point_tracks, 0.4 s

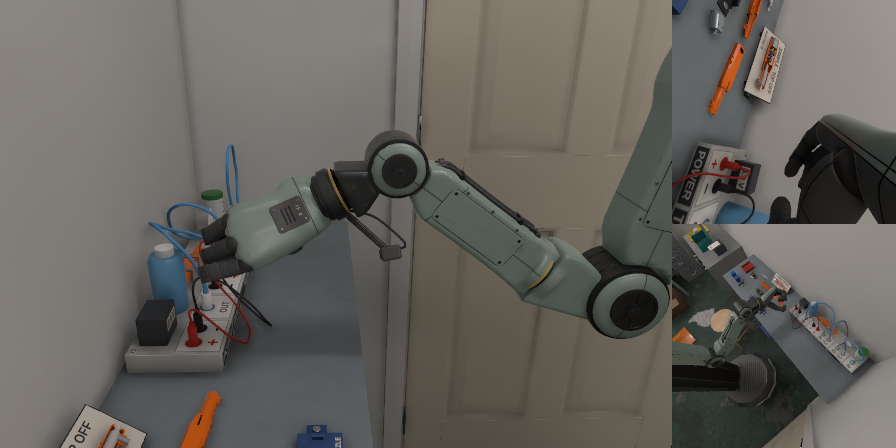R -145 53 721, -63 32 71, -65 28 -71, 15, tips 22 32 129, 23 81 131, 8 52 89, -13 48 80. Base. Camera 467, 0 -93 -37
0: (276.0, 235.6, 0.637)
1: (236.4, 258.7, 0.734)
2: (215.7, 267.4, 0.709)
3: (0.022, 0.032, 0.129)
4: (0.023, 0.081, 0.131)
5: (0.008, 0.052, 0.089)
6: (-0.013, 0.048, 0.080)
base: (0.000, 0.000, 0.000)

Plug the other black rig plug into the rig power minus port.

0: (320.2, 185.0, 0.613)
1: (285.0, 225.1, 0.716)
2: (254.3, 237.4, 0.678)
3: (0.021, 0.020, 0.134)
4: (0.021, 0.093, 0.136)
6: (-0.013, 0.048, 0.079)
